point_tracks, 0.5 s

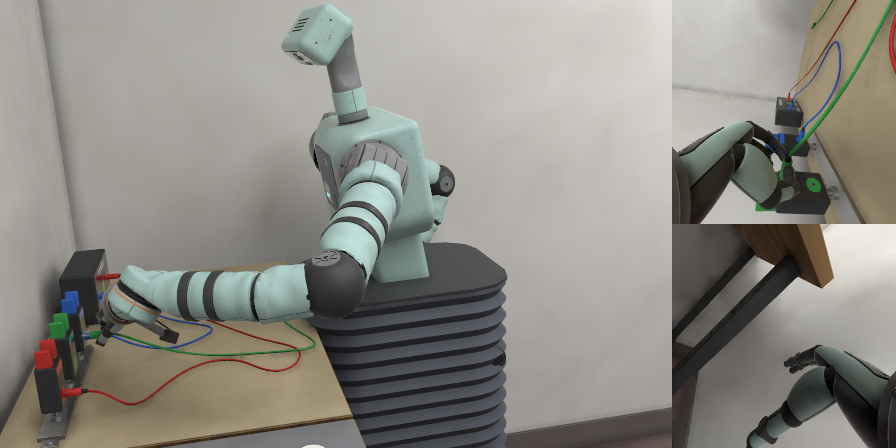R -5 259 1879, -31 84 44, -81 -48 33, 81, tips 13 -10 103, 18 89 104, 3 90 105. L -393 185 1170, -58 74 34, 19 53 -83, 2, tips 15 -29 90, 16 -48 92, 6 -37 53. Base. Camera 1358, -5 -96 -26
0: (347.4, 284.1, 1.827)
1: (348.5, 330.2, 1.863)
2: (317.7, 310.5, 1.896)
3: (0.013, -0.010, 0.103)
4: (0.018, 0.089, 0.104)
5: (0.003, 0.090, 0.105)
10: (132.9, 283.6, 1.128)
11: (97.3, 339.2, 1.161)
12: (98.5, 330.5, 1.179)
13: (0.015, -0.029, 0.090)
14: (0.016, -0.048, 0.092)
15: (0.006, -0.037, 0.053)
base: (0.000, 0.000, 0.000)

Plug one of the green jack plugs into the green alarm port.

0: (347.3, 284.1, 1.827)
1: (348.5, 330.2, 1.863)
2: (317.7, 310.6, 1.896)
10: (131.6, 284.7, 1.125)
11: (95.5, 340.3, 1.157)
12: (96.5, 332.3, 1.173)
13: (0.015, -0.033, 0.088)
14: (0.016, -0.043, 0.088)
